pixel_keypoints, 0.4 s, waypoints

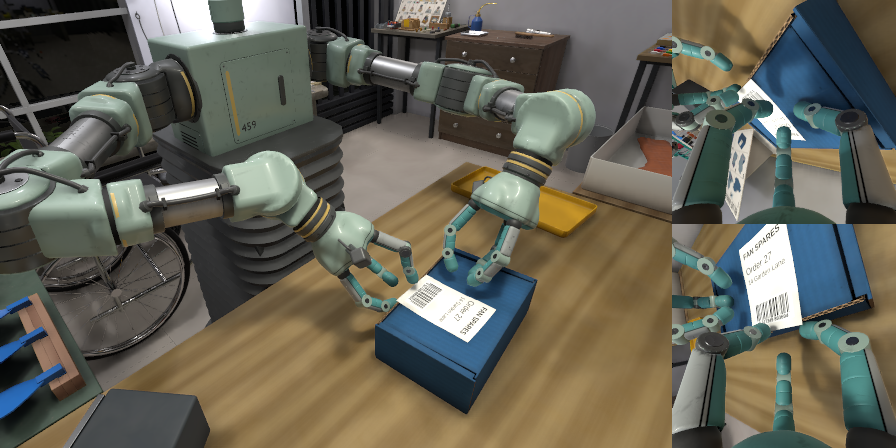R 91 91 597, 74 59 32, -67 58 47, 36, tips 0 -25 147, 24 14 147, -22 12 146. L 196 69 587, -43 88 19, 71 20 67, 27, tips 0 20 146, 19 -11 147, -19 -11 147. Base. Camera 485, -5 -83 -56

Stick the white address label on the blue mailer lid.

R502509484576565484546596488t500500500i504497500m500501500 L670466507637575515619570502t500515504i501500500m500500500 B499500500
